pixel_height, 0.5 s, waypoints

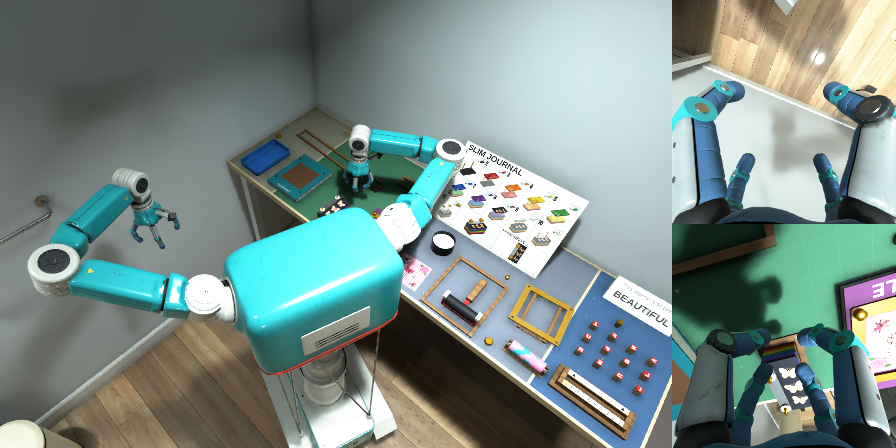R 73 1090 1077, 0 100 0, -26 0 -97, 37, tips 0 -25 123, 25 0 123, 0 25 123, -25 0 123. L -544 986 773, 0 100 -1, 44 -1 -90, 93, tips 0 53 123, 53 0 124, 0 -53 123, -54 0 123. Base. Camera 1194, 0 77 63, 100 1 0

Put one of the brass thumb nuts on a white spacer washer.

R357183104500500500501t500500500i500500501m500500500r500500500 L157232208500500500499t500500500i500500500m500500500 B510491648
